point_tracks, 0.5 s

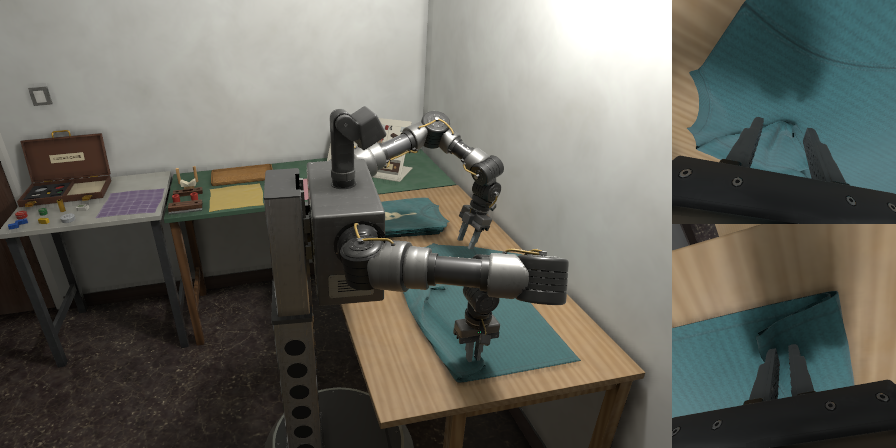R 381 366 1401, 4 88 48, -98 12 -15, 13. L 466 62 1805, -22 88 42, 44 48 -76, 50. Base. Camera 1044, -4 -88 -48
0: (476.5, 321.0, 1.343)
1: (477.9, 353.8, 1.403)
2: (466.6, 355.8, 1.398)
10: (476.7, 210.7, 1.755)
11: (471.5, 245.5, 1.779)
12: (459.1, 235.6, 1.832)
base: (0.000, 0.000, 0.000)

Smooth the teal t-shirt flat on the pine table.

0: (484.7, 321.8, 1.336)
1: (489.5, 354.1, 1.398)
2: (470.6, 357.4, 1.390)
10: (476.7, 210.7, 1.755)
11: (471.5, 245.5, 1.779)
12: (459.2, 235.6, 1.832)
